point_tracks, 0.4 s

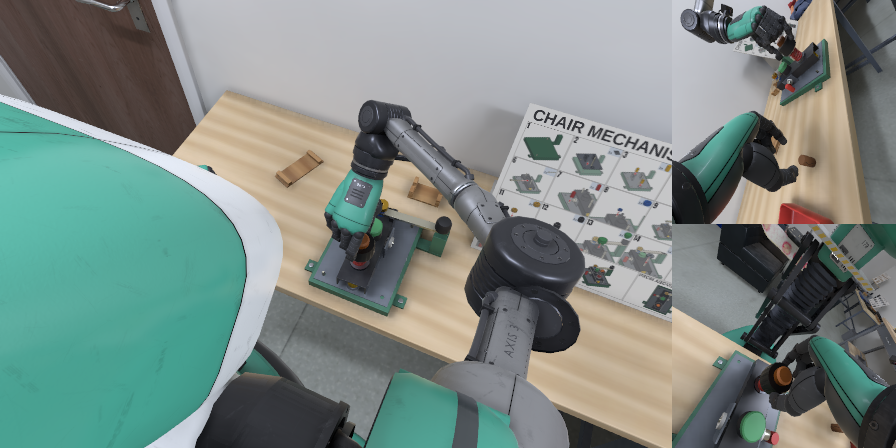R 41 32 825, 1 54 84, -46 75 -48, 28, tips 14 17 124, 15 76 125, 6 43 73, -10 41 64, -21 39 58. L -230 -28 915, 15 25 96, -98 16 11, 23, tips 15 -20 124, 15 -73 125, 6 -43 74, -10 -40 66, -22 -39 60. Base. Camera 1664, -1 -54 -84
0: (361.0, 201.3, 0.724)
1: (364.4, 230.8, 0.837)
2: (352.4, 251.9, 0.814)
3: (0.014, 0.017, 0.124)
4: (0.015, 0.076, 0.125)
5: (0.006, 0.043, 0.073)
6: (-0.010, 0.041, 0.064)
7: (-0.021, 0.039, 0.058)
10: (188.0, 188.8, 0.800)
11: (205.4, 210.5, 0.918)
12: (226.5, 206.8, 0.913)
13: (0.015, -0.020, 0.124)
14: (0.015, -0.073, 0.125)
15: (0.006, -0.043, 0.074)
16: (-0.010, -0.040, 0.066)
17: (-0.022, -0.039, 0.060)
base: (0.000, 0.000, 0.000)

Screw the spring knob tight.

0: (362.7, 200.2, 0.726)
1: (368.6, 238.4, 0.829)
2: (350.7, 241.8, 0.825)
3: (0.016, 0.034, 0.121)
4: (0.017, 0.057, 0.121)
5: (0.006, 0.043, 0.069)
6: (-0.010, 0.041, 0.060)
7: (-0.020, 0.040, 0.054)
10: (188.2, 188.8, 0.800)
11: (205.5, 210.5, 0.917)
12: (226.7, 206.8, 0.912)
16: (-0.009, -0.040, 0.066)
